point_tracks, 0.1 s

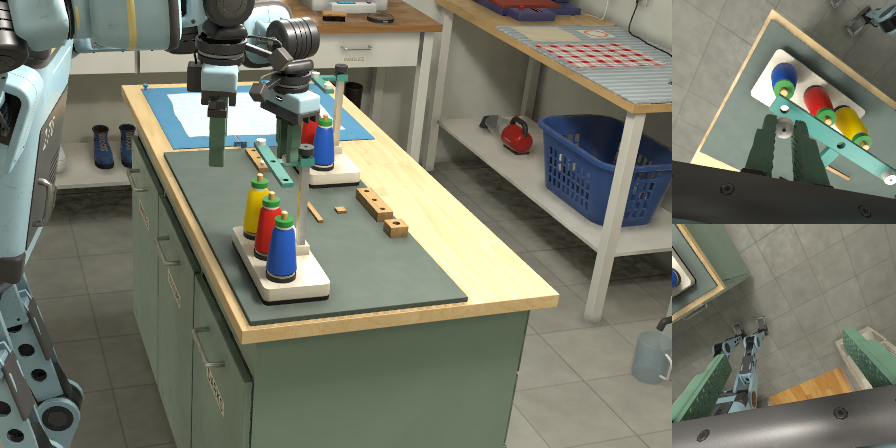R -168 -116 1407, -8 90 42, 7 43 -90, 110. L -86 -126 1761, -6 90 43, -64 -37 68, 16. Base. Camera 936, 8 -90 -42
0: (219.9, 59.5, 1.357)
1: (219.0, 126.0, 1.466)
2: (215.5, 158.2, 1.349)
10: (289.5, 87.9, 1.709)
11: (280.5, 149.3, 1.773)
12: (292.8, 155.8, 1.748)
base: (0.000, 0.000, 0.000)

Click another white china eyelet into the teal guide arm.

0: (219.7, 59.3, 1.356)
1: (218.9, 125.8, 1.466)
2: (215.4, 158.1, 1.348)
10: (289.2, 88.0, 1.709)
11: (282.9, 150.7, 1.768)
12: (289.8, 154.4, 1.754)
